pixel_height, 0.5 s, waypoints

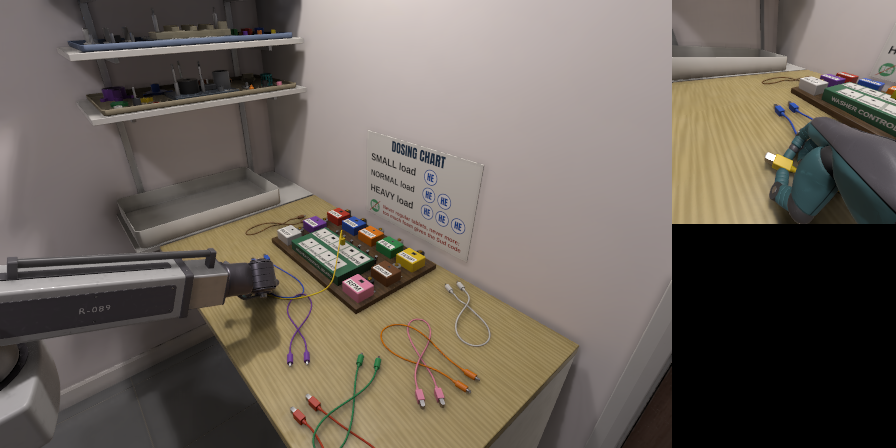R -268 693 840, -50 85 16, 31 0 95, 0, tips 17 35 104, 19 58 103, 6 33 80, -9 30 73, -16 31 63. Base. Camera 693, -1 49 87, 100 3 0

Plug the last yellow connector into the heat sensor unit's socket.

R247283030500500501500t503521486i505480485m500498493r500498493l501500495
